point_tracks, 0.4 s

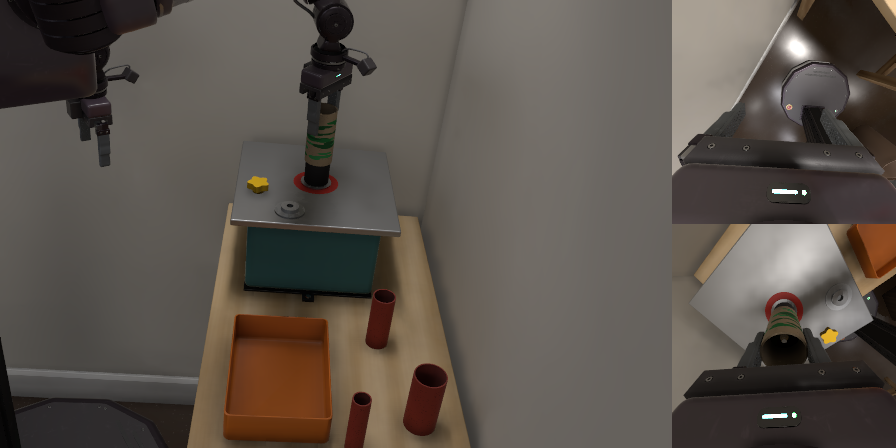R -27 -195 1418, -10 83 55, -54 41 -73, 53. L -499 -159 1509, -11 83 54, 55 51 -66, 110. Base. Camera 939, 11 -83 -55
0: (327.2, 63.7, 1.353)
1: (331.3, 116.6, 1.445)
2: (310.5, 128.4, 1.392)
10: (89.3, 92.4, 1.444)
11: (104.4, 160.4, 1.466)
12: (83.6, 133.0, 1.552)
base: (0.000, 0.000, 0.000)

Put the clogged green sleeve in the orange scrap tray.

0: (331.5, 21.7, 1.306)
1: (334.8, 79.5, 1.397)
2: (314.6, 89.5, 1.346)
10: (89.2, 92.4, 1.443)
11: (104.3, 160.5, 1.466)
12: (83.5, 133.0, 1.552)
